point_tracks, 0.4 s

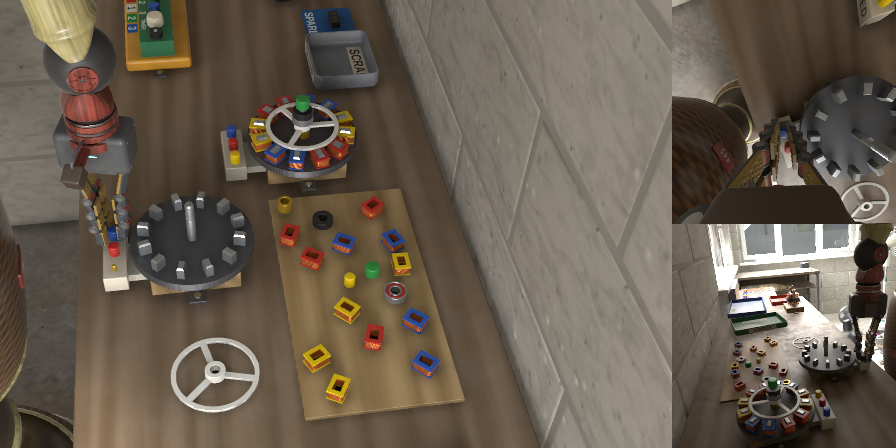R -305 2 1281, -4 69 72, 100 9 -3, 12. Camera 984, 4 -69 -72
0: (98.9, 159.5, 1.195)
1: (100.0, 223.5, 1.282)
2: (123.3, 225.6, 1.281)

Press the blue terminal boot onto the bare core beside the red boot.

0: (98.1, 157.8, 1.191)
1: (93.6, 221.9, 1.278)
2: (127.8, 224.9, 1.277)
